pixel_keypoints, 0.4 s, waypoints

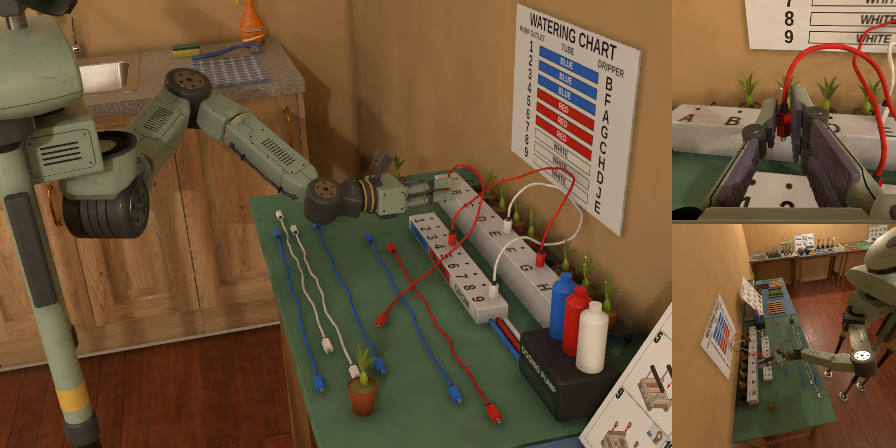R 208 -73 1510, 95 -12 29, 31 39 -86, 11. Base. Camera 720, -6 -90 -44

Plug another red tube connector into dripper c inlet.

R580447513633435509637440515 B500500500
